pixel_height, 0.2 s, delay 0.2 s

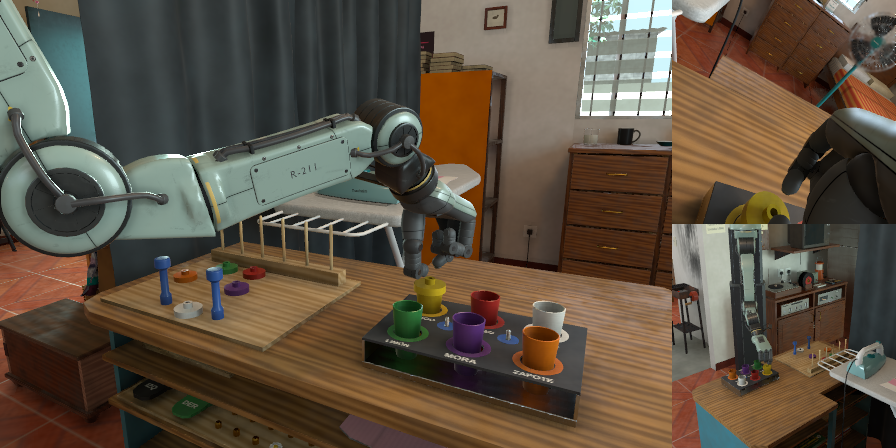R 148 243 681, 5 100 6, 74 -8 67, 13, tips 22 32 130, 24 74 131, 8 54 78, -14 50 70. Base. Camera 349, 0 23 97, 100 1 0

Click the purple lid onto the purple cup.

R403265110499497501508t500497499i499510500m500499510r500498509
